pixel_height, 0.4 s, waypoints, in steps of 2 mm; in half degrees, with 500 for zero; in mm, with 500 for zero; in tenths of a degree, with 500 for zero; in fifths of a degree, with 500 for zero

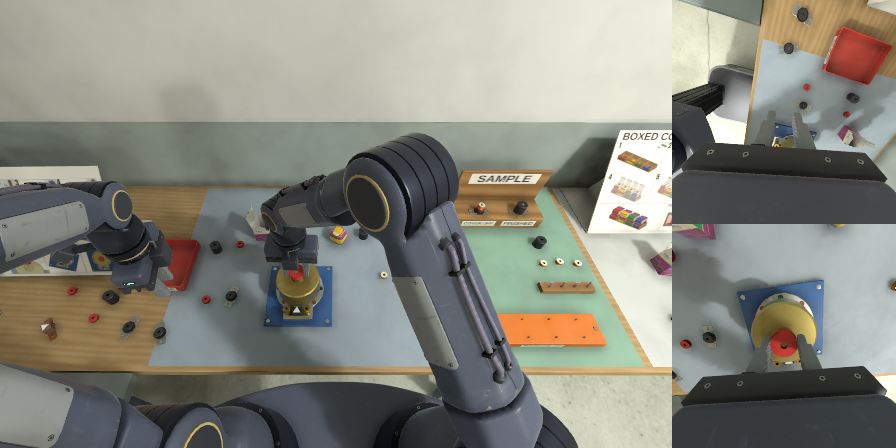R -94 681 389, 0 100 0, 100 0 -4, 37. L -327 554 288, 0 100 0, -17 0 99, 24. Base. Head 0 52. Camera 1591, 0 79 61, 100 0 0

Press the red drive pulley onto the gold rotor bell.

R296269458500500500491 L163282519500500500501
